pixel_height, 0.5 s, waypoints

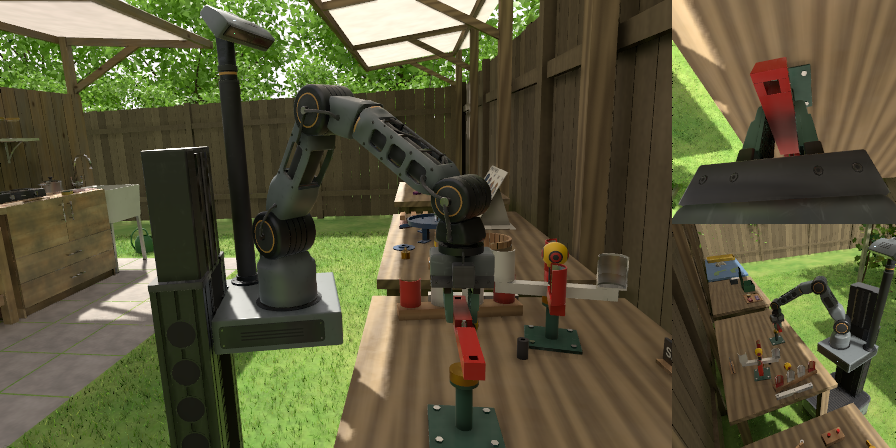R 188 293 692, 0 100 0, 99 0 -17, 26. Base. Camera 468, -1 19 98, 100 5 0

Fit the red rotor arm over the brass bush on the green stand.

R459338126500500500474 B500500500
